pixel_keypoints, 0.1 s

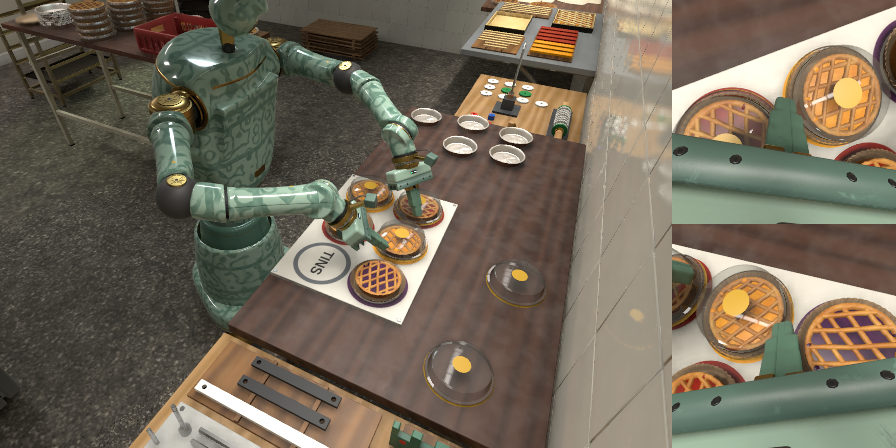R 112 50 1034, 72 50 49, 6 65 -75, 0. L 213 -33 1128, 25 94 21, -88 32 -36, 0. Base. Camera 790, 0 -75 -66

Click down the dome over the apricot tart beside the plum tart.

R510494503544526503546534503 L570416502574483501583479503 B500500500
